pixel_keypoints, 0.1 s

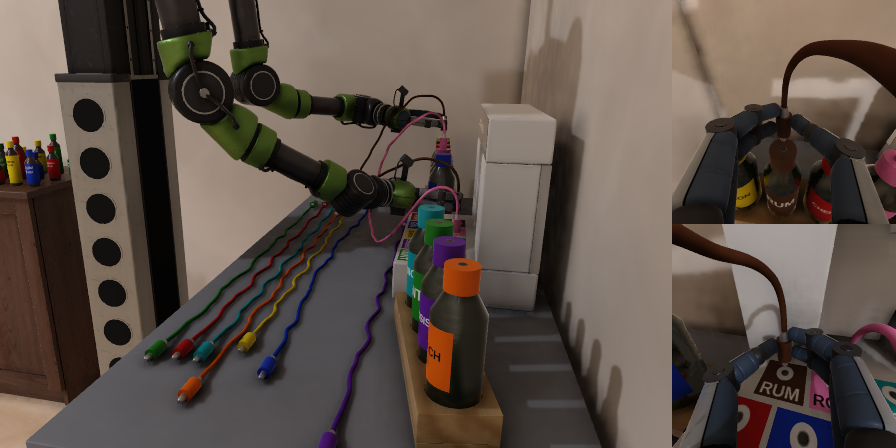R 252 -52 1113, 99 10 6, 4 21 -98, 10, tips 0 -14 145, 12 12 146, -12 14 146. L 288 -280 1426, 99 12 -5, -9 36 -93, 11, tips 0 15 145, 12 -13 146, -12 -14 146. Base. Camera 396, 0 -96 -29

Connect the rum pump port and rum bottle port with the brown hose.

R561453500615462495617463505t500511496i500493497m500491496 L560340500603347504602346496t500493497i500505498m500505498 B500500500
